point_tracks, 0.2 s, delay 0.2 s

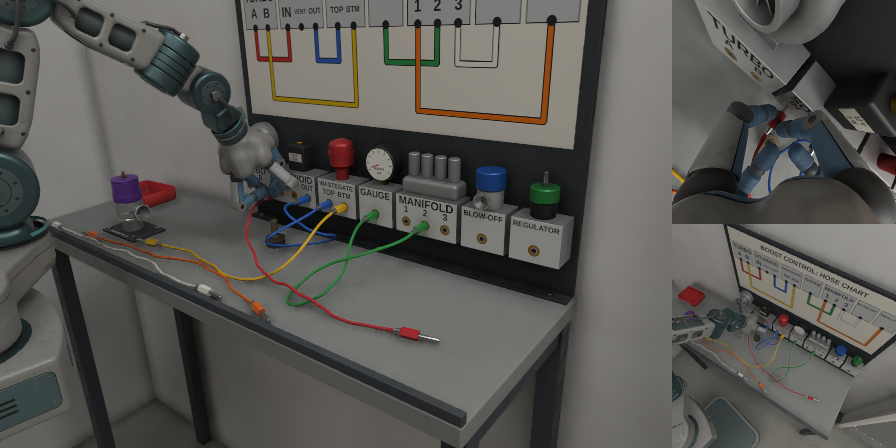R -121 -61 1108, 37 61 70, 76 23 -61, 27, tips 0 -26 161, -2 0 149, 0 20 124, -21 0 124. Base. Camera 431, -5 -93 -36
0: (243.6, 149.0, 1.024)
1: (265.0, 189.6, 1.122)
2: (281.7, 194.4, 1.093)
3: (0.000, -0.026, 0.161)
4: (-0.002, 0.000, 0.149)
5: (0.000, 0.020, 0.124)
6: (-0.021, 0.000, 0.124)
base: (0.000, 0.000, 0.000)

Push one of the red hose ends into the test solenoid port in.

0: (244.5, 148.6, 1.024)
1: (264.5, 188.6, 1.126)
2: (284.6, 194.4, 1.091)
3: (0.000, -0.037, 0.160)
4: (0.002, 0.000, 0.151)
5: (0.000, 0.021, 0.125)
6: (-0.020, 0.000, 0.124)
